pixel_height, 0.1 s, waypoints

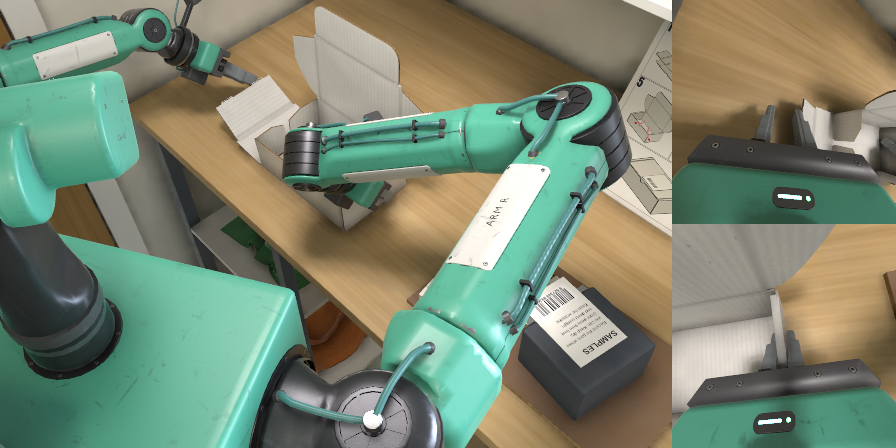R -6 884 820, 46 79 40, 67 -2 -74, 9. L -246 854 1098, 66 72 23, 62 -35 -70, 27. Base. Camera 909, -7 76 65, 100 9 0

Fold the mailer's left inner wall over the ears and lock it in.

R383192020502501496498 L253079067499501501510 B500500500
